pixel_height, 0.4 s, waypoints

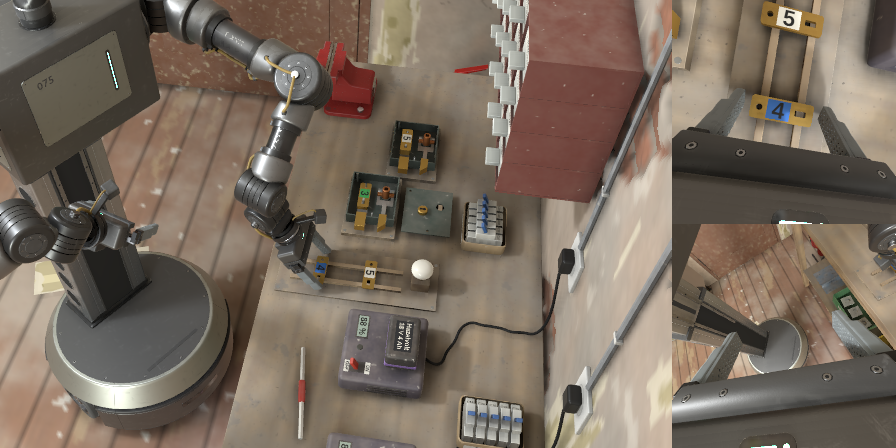R -391 1148 928, 23 66 72, 91 10 -39, 110. L -18 1402 996, 54 84 -10, -18 0 -98, 90. Base. Camera 1431, 1 78 62, 100 -1 0

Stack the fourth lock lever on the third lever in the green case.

R125216283 L319266030500500500462 B500500499
